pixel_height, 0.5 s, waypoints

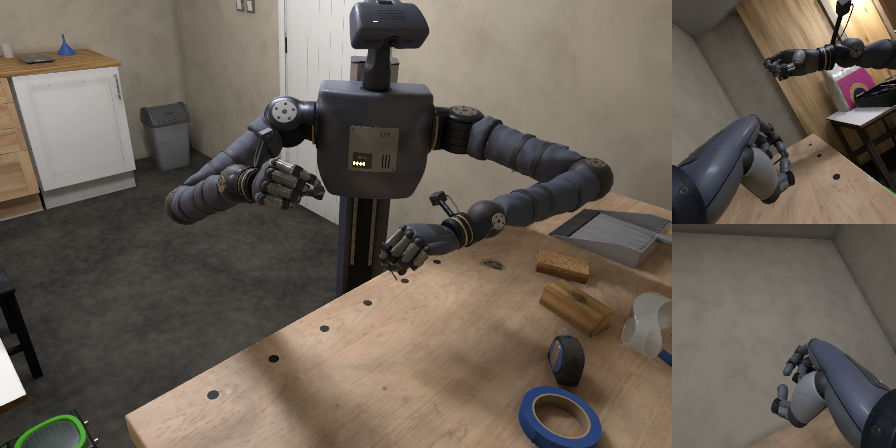R -8 306 674, 92 11 -38, -21 -67 -71, 6, tips 17 30 105, 18 60 107, 7 43 74, -10 40 66, -22 40 59. L 105 477 707, -65 71 -27, 57 69 45, 2, tips 18 -34 106, 18 -56 108, 6 -45 63, -10 -43 56, -22 -42 51. Camera 609, 2 48 88, 100 -4 0

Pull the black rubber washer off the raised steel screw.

R363201291456479504501t500500501i500503501m499500501r500500500l501499501 L392229223477519547498t501493497i501507496m500500500r500500500l500500500
